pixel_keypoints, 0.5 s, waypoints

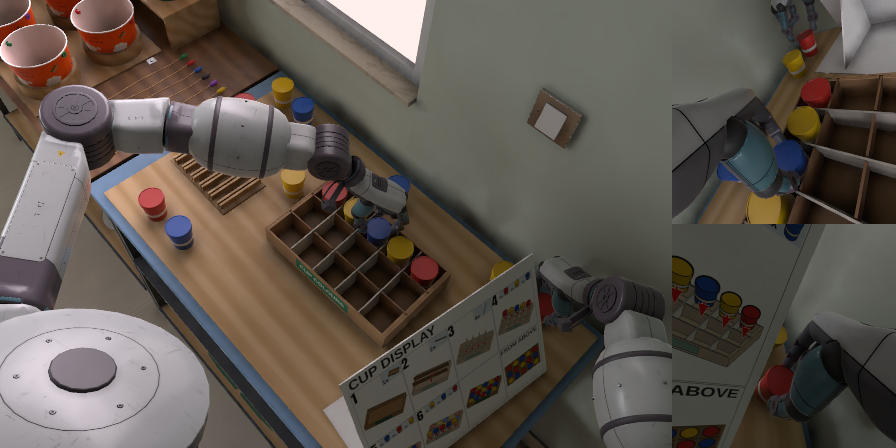R 426 160 1207, -3 54 84, -22 -82 52, 31, tips 22 22 153, 22 91 155, 9 55 81. L 96 5 1295, -3 55 84, -100 -2 -2, 30, tips 22 -23 153, 22 -92 154, 9 -55 81. Camera 1169, 2 -54 -84

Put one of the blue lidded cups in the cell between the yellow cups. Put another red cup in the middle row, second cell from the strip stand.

R733559471714614477707590471t500506499i500493499m500500501 L547454500529502500555502500t500501500i500500500m500500501
